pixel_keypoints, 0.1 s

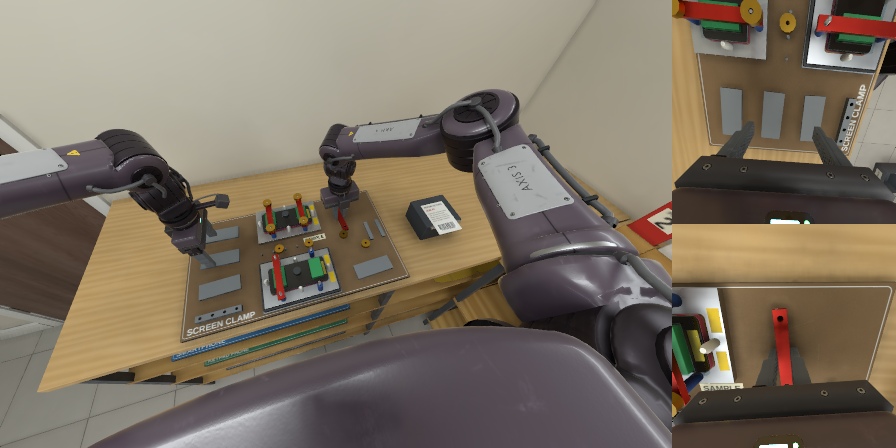R 11 -34 762, 0 59 81, 93 -29 21, 17. L -323 60 577, 0 59 81, 28 78 -56, 83. Base. Camera 622, 0 -59 -81

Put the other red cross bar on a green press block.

R503444495499484498505482493 L349492500374560500375510500 B500500500
